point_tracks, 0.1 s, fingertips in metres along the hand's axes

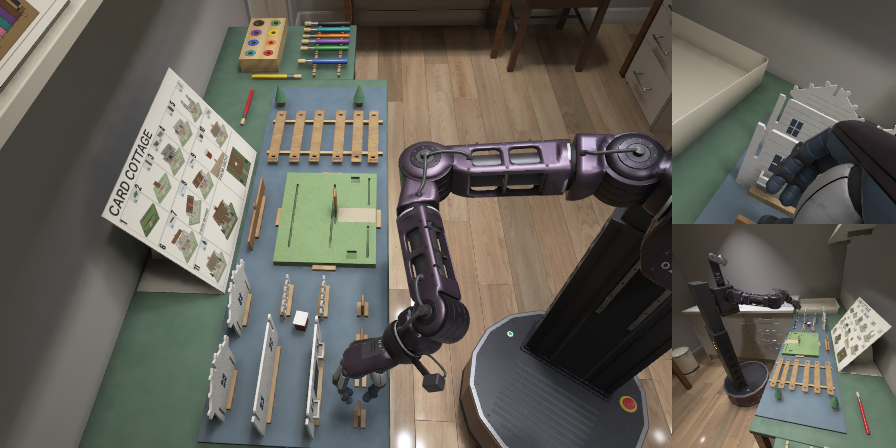R 35 273 754, -8 82 56, -99 -11 1, 15, tips 13 26 104, 20 53 105, 5 53 105, -8 34 56, -18 33 50. Base. Camera 877, -5 -60 -80
0: (365.8, 342.9, 0.687)
1: (367.8, 395.6, 0.754)
2: (346.1, 393.2, 0.754)
3 thumb: (0.013, 0.026, 0.104)
4 index: (0.020, 0.053, 0.105)
5 middle: (0.005, 0.053, 0.105)
6 ring: (-0.008, 0.034, 0.056)
7 little: (-0.018, 0.033, 0.050)
base: (0.000, 0.000, 0.000)

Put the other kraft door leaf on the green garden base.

0: (366.9, 352.1, 0.691)
1: (368.7, 404.1, 0.757)
2: (347.1, 401.6, 0.758)
3 thumb: (0.012, 0.026, 0.104)
4 index: (0.020, 0.054, 0.105)
5 middle: (0.005, 0.054, 0.106)
7 little: (-0.017, 0.033, 0.050)
